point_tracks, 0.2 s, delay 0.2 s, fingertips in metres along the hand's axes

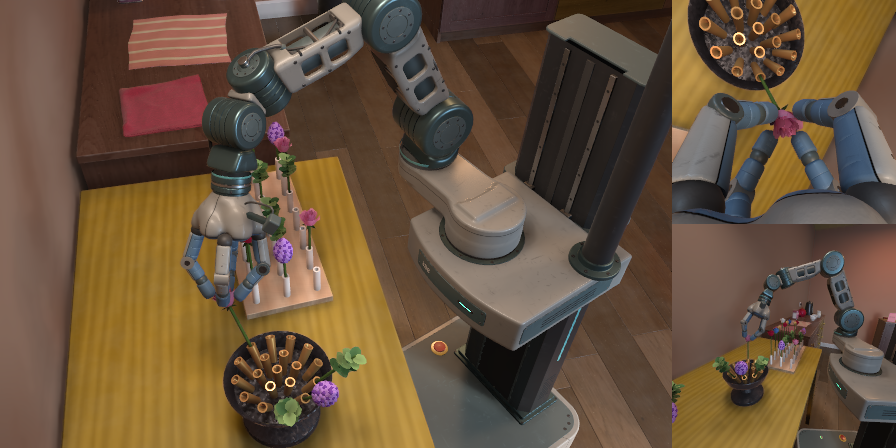R -173 102 1061, -10 95 29, -99 -8 -6, 27, tips 0 -22 157, 25 0 158, 0 25 157, -23 0 158. Base. Camera 1847, 0 -70 -71
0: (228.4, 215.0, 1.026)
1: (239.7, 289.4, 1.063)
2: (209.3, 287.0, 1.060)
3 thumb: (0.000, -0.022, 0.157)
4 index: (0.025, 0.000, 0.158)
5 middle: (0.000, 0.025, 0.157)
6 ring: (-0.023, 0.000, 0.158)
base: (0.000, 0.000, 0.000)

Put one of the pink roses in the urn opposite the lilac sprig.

0: (229.3, 203.3, 1.022)
1: (251.4, 279.2, 1.059)
2: (199.1, 275.1, 1.054)
3 thumb: (0.000, -0.042, 0.157)
4 index: (0.042, 0.000, 0.158)
5 middle: (0.000, 0.043, 0.157)
6 ring: (-0.042, 0.000, 0.158)
